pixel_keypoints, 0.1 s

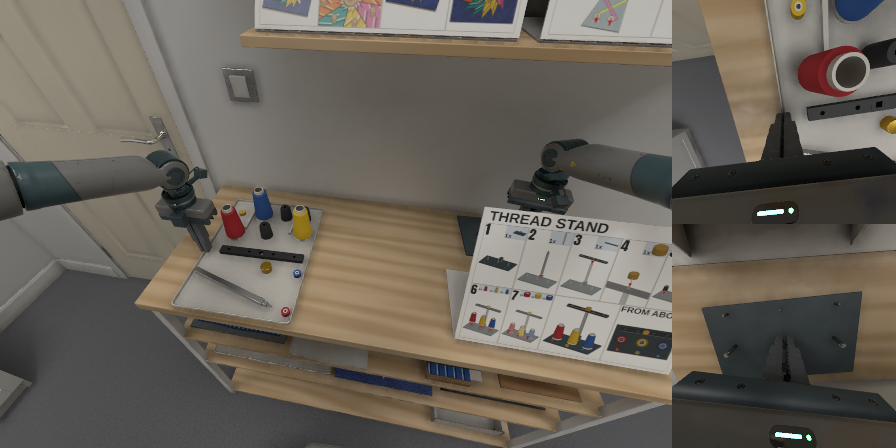R 514 30 813, 1 70 71, -93 -26 27, 7. L -371 64 800, 0 70 71, 99 12 -12, 3. Base. Head 6 45. Camera 631, 0 -70 -71

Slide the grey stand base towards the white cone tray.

R672466505658514506651512502 L354486500371532500367531499
